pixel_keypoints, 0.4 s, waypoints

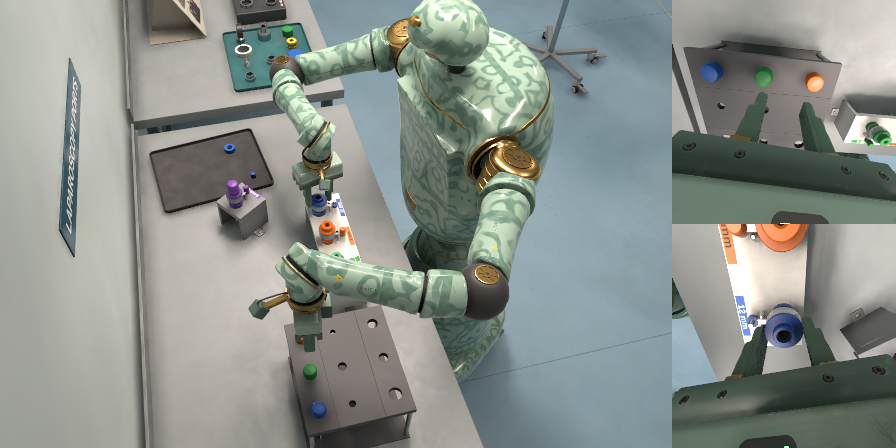R -43 -63 1519, 0 65 76, -90 33 -28, 42. L -52 209 1163, 1 65 76, -11 -76 65, 40. Base. Camera 1254, 0 -65 -76

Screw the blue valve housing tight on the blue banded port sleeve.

R481409501495455502468468499 L469611500 B500500500
